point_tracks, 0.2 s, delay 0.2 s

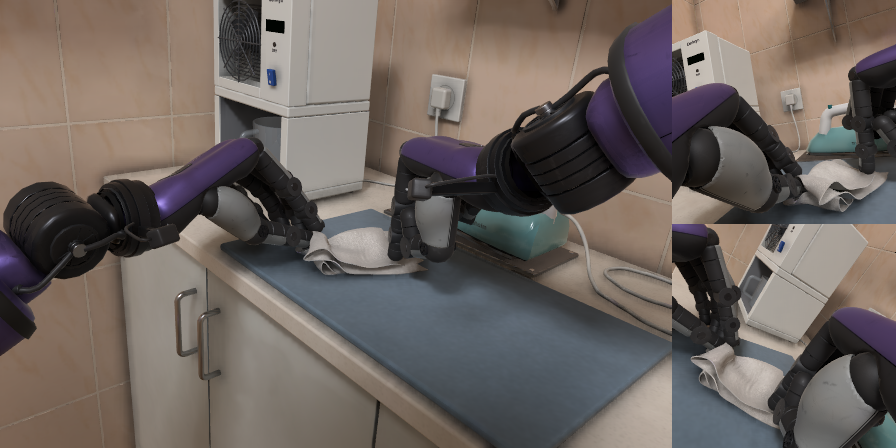R 92 34 797, -24 69 68, -16 -72 68, 0, tips 37 76 141, 31 81 217, 11 76 130, -17 70 116, -39 68 105. L -48 6 820, 66 46 59, -22 88 -43, 0, tips 25 -69 219, 36 -92 220, 7 -88 219, -22 -88 212, -48 -91 192. Camera 1204, 7 -93 -37
0: (429.6, 184.8, 0.716)
1: (401.1, 252.3, 0.791)
2: (397.7, 241.8, 0.804)
3: (0.037, 0.076, 0.141)
4: (0.031, 0.081, 0.217)
5: (0.011, 0.076, 0.130)
6: (-0.017, 0.070, 0.116)
7: (-0.039, 0.068, 0.105)
10: (240.0, 186.8, 0.749)
11: (300.8, 233.3, 0.815)
12: (304.1, 221.4, 0.824)
13: (0.025, -0.069, 0.219)
14: (0.036, -0.092, 0.220)
15: (0.007, -0.088, 0.219)
16: (-0.022, -0.088, 0.212)
17: (-0.048, -0.091, 0.192)

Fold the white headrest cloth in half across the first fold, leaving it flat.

0: (429.8, 188.5, 0.721)
1: (401.4, 255.3, 0.795)
2: (398.0, 244.9, 0.809)
3: (0.037, 0.077, 0.140)
4: (0.030, 0.084, 0.218)
5: (0.010, 0.076, 0.130)
6: (-0.018, 0.071, 0.116)
10: (240.0, 187.2, 0.749)
11: (300.9, 233.6, 0.816)
12: (304.2, 221.7, 0.824)
13: (0.029, -0.098, 0.208)
14: (0.035, -0.075, 0.214)
15: (0.008, -0.081, 0.215)
